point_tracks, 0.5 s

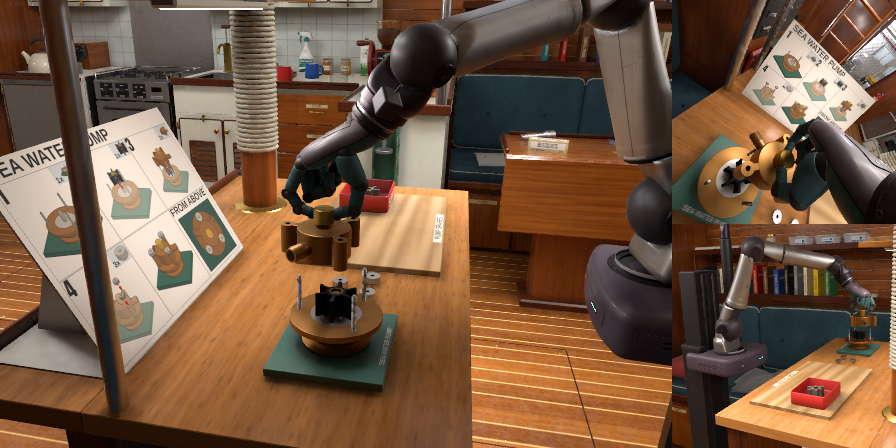R -14 -5 737, -1 93 36, -98 -8 19, 11, tips 17 29 107, 17 66 109, 6 45 63, -10 42 56, -22 42 51. Base. Camera 432, 1 -93 -36
0: (324.4, 128.3, 0.694)
1: (336.0, 220.1, 0.734)
2: (313.0, 218.2, 0.740)
3: (0.017, 0.029, 0.107)
4: (0.017, 0.066, 0.109)
5: (0.006, 0.045, 0.063)
6: (-0.010, 0.042, 0.056)
7: (-0.022, 0.042, 0.051)
base: (0.000, 0.000, 0.000)

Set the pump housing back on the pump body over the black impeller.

0: (337.1, 137.6, 0.664)
1: (344.1, 232.5, 0.705)
2: (328.6, 231.1, 0.709)
3: (0.021, 0.059, 0.087)
4: (0.025, 0.034, 0.084)
7: (-0.021, 0.041, 0.052)
